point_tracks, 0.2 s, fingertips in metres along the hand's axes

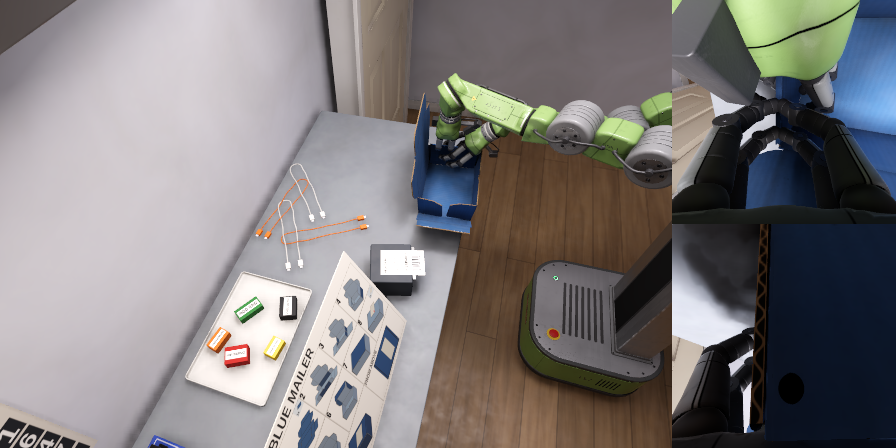R 364 -225 1396, -63 33 71, -26 77 -59, 23, tips 19 -19 147, 18 20 147, -18 19 146, -18 -19 146. L 347 -251 1356, 13 39 91, -22 91 -36, 0, tips 19 -1 144, 18 -11 146, -18 -11 147, -18 0 145. Base. Camera 1036, -9 -61 -79
0: (477.2, 137.3, 1.312)
1: (446.4, 150.2, 1.409)
2: (445.0, 159.0, 1.384)
3 thumb: (0.019, -0.019, 0.147)
4 index: (0.018, 0.020, 0.147)
5 middle: (-0.018, 0.019, 0.146)
6 ring: (-0.018, -0.019, 0.146)
10: (448.1, 121.4, 1.247)
11: (443.3, 147.0, 1.353)
12: (444.1, 141.7, 1.360)
13 thumb: (0.019, -0.001, 0.144)
14 index: (0.018, -0.011, 0.146)
15 middle: (-0.018, -0.011, 0.147)
16 ring: (-0.018, 0.000, 0.145)
base: (0.000, 0.000, 0.000)

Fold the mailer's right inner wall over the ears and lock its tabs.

0: (473.9, 137.3, 1.313)
1: (443.7, 150.7, 1.411)
2: (442.5, 159.5, 1.387)
4 index: (0.018, 0.019, 0.146)
10: (447.9, 125.7, 1.259)
11: (443.2, 151.3, 1.363)
12: (444.0, 146.0, 1.371)
13 thumb: (0.019, -0.016, 0.135)
14 index: (0.018, 0.021, 0.129)
15 middle: (-0.018, 0.022, 0.128)
16 ring: (-0.018, -0.025, 0.129)
